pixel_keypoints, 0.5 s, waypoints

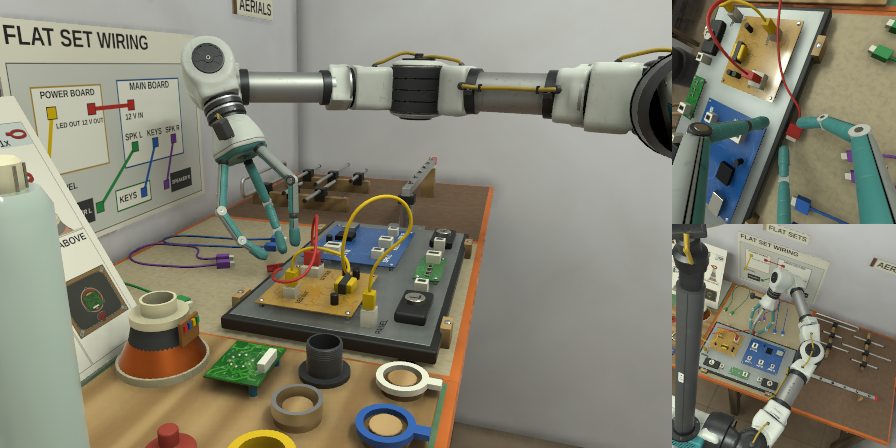R -85 33 790, 38 92 -7, -78 35 52, 42, tips 0 -29 199, 23 13 200, -23 13 199. Base. Camera 1042, 1 -96 -29

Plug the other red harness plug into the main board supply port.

R413443505455544507428561504t500500500i500500500m500500500 B500500500
